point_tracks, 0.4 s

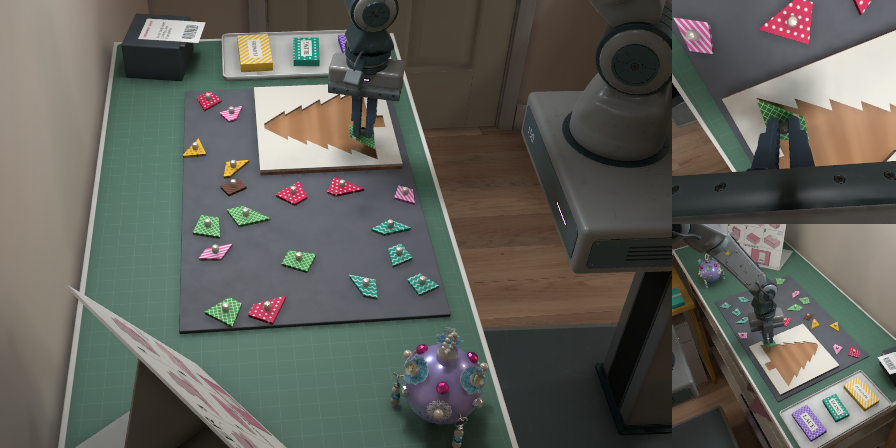R 44 -155 1462, -3 74 67, -98 -14 11, 9. Camera 924, 3 -74 -67
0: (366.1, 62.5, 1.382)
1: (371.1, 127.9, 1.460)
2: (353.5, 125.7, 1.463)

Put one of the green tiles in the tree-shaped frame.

0: (367.7, 64.6, 1.391)
1: (371.8, 128.9, 1.471)
2: (356.0, 127.9, 1.472)
